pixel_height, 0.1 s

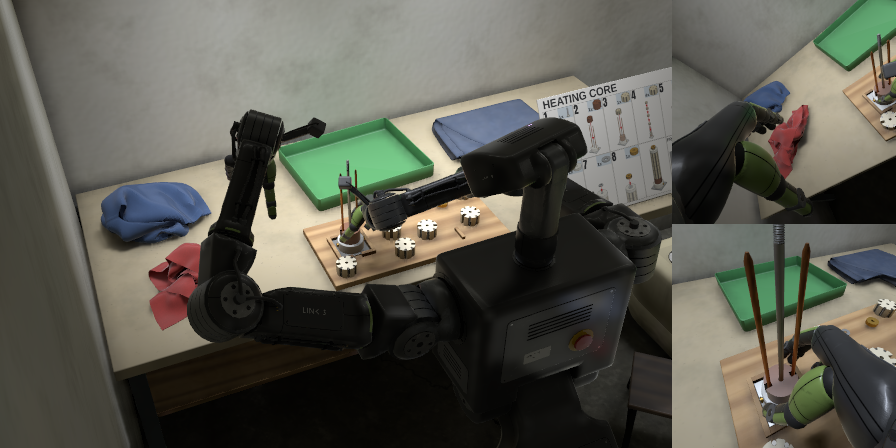R -13 1104 1399, -53 82 22, 38 -1 93, 61, tips 15 9 124, 24 84 126, 6 86 126, -10 41 61, -22 41 55. L -171 853 1185, 0 100 0, 37 0 -93, 96, tips 15 12 123, 21 -106 124, 4 -106 125, -13 -107 122, -28 -104 102. Base. Camera 1180, -3 62 79, 100 4 0

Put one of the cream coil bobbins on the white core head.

R355227077500500500498t500501500i500500500m500498500r500500502l501498503 L261194327500500500500 B500500500
